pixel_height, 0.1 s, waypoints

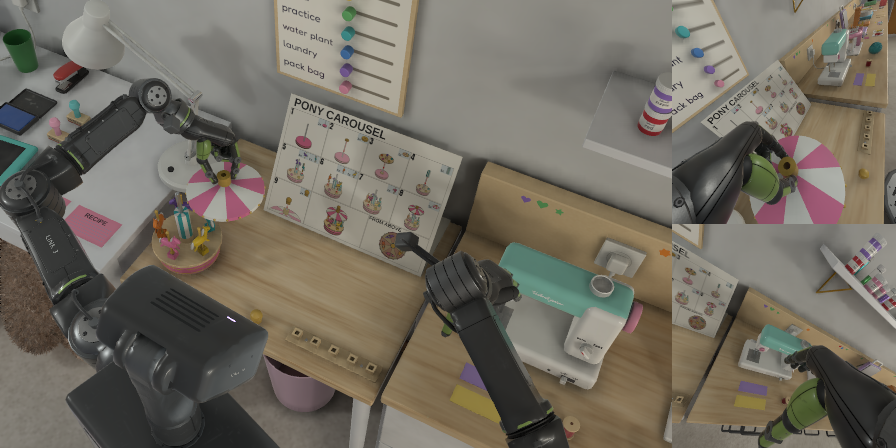R 243 968 604, 0 100 0, 72 0 70, 96, tips 15 -12 123, 21 106 124, 4 106 125, -13 107 122, -28 104 102. L -200 1102 999, 13 93 -33, -93 0 -37, 13, tips 15 -26 124, 15 -63 126, 7 -45 63, -10 -42 56, -22 -41 51. Base. Camera 1329, 2 78 62, 100 -3 0

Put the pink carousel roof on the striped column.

R470307361500500500500 L218170233499500500487t501488497i502511496m500500501r500500500l501501501 B500500500
